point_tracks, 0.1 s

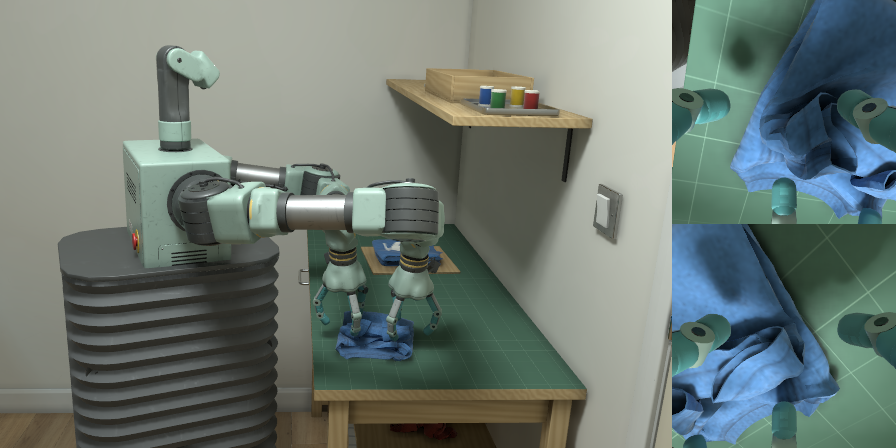R 155 224 1469, -5 90 42, 35 41 -84, 74, tips 0 -45 147, 39 22 147, -39 23 147. L 23 213 1489, 5 91 41, 63 -34 69, 74, tips 0 45 147, 39 -23 147, -39 -22 147. Base. Camera 672, 3 -96 -28
0: (411.0, 277.5, 1.419)
1: (396.3, 313.6, 1.509)
2: (415.2, 336.8, 1.430)
3: (0.000, -0.045, 0.147)
4: (0.039, 0.022, 0.147)
5: (-0.039, 0.023, 0.147)
10: (342.9, 271.1, 1.440)
11: (358.2, 309.5, 1.522)
12: (331.9, 328.2, 1.456)
13: (0.000, 0.045, 0.147)
14: (0.039, -0.023, 0.147)
15: (-0.039, -0.022, 0.147)
base: (0.000, 0.000, 0.000)

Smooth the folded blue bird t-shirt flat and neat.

0: (411.8, 273.4, 1.424)
1: (396.6, 311.9, 1.509)
2: (415.6, 333.3, 1.428)
3: (0.000, -0.046, 0.147)
4: (0.040, 0.023, 0.147)
5: (-0.040, 0.023, 0.146)
10: (343.7, 267.3, 1.445)
11: (358.3, 308.0, 1.522)
12: (331.9, 324.9, 1.455)
14: (0.040, -0.023, 0.147)
15: (-0.040, -0.023, 0.147)
base: (0.000, 0.000, 0.001)
